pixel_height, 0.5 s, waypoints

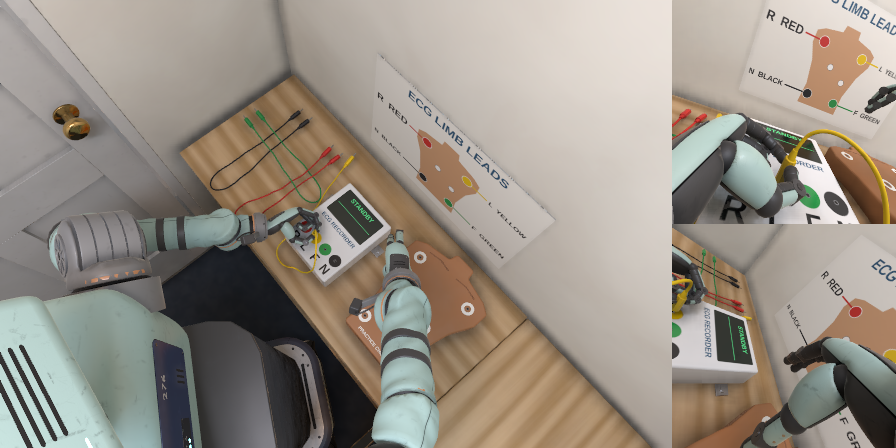R 81 904 248, 2 99 17, 10 -17 98, 81, tips 13 -10 103, 18 89 104, 3 90 105. L -74 979 329, 82 35 -46, -51 7 -86, 2, tips 17 -28 90, 15 -48 91, 6 -38 53. Base. Camera 1056, -3 94 34, 100 3 0

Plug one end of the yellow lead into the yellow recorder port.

R391260152 L317235073499500499499t499490495i502509495m500500500 B500500500
